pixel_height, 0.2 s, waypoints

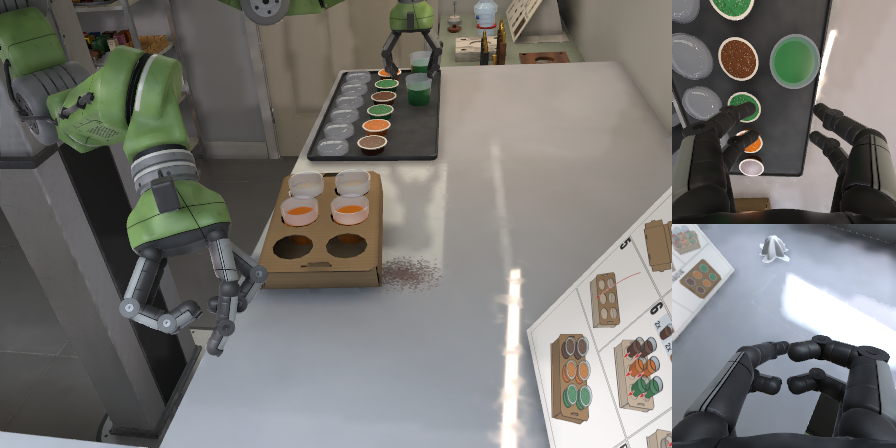R -148 364 359, 24 71 -66, -94 0 -34, 0, tips 0 0 147, 18 11 108, -18 11 108, -18 -11 108. L 129 438 1221, 0 100 -1, 99 0 -15, 63, tips 19 40 146, 18 -40 146, -18 -39 146, -18 40 146. Base. Camera 545, -5 56 82, 100 9 0

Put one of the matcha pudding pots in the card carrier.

R212340181500499499500t499499501i500500500m500500500r500500500 L417059108501501500501t500500500i500500500m500500500r500500500 B500500500
